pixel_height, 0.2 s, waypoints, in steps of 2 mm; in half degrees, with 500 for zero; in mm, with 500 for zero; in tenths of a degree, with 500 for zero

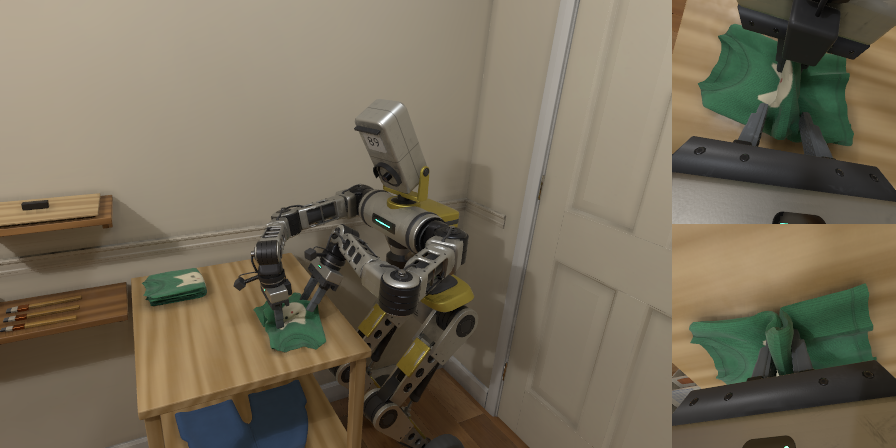R -140 691 1042, 10 99 3, -40 1 92, 18. L -62 653 1079, -48 85 -21, -40 0 91, 44. Base. Camera 1488, 1 36 93, 100 -2 0

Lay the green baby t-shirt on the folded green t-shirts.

R277321396501500500499 L306304414500500500500 B500500500
